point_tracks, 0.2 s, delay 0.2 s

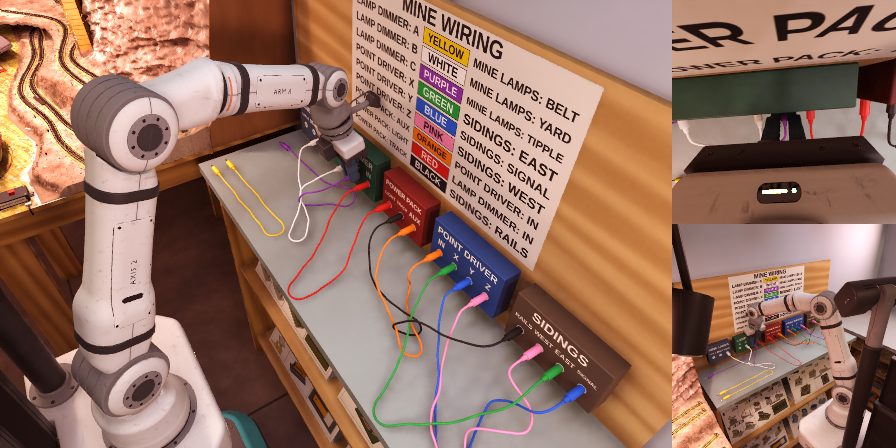R 31 -105 1030, 24 61 76, 52 58 -63, 10. Camera 727, -2 -72 -69
0: (336.6, 129.3, 0.939)
1: (346.2, 168.8, 1.040)
2: (354.0, 176.3, 1.021)

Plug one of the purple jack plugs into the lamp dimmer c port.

0: (336.7, 129.4, 0.939)
1: (344.8, 167.6, 1.043)
2: (355.5, 177.8, 1.017)
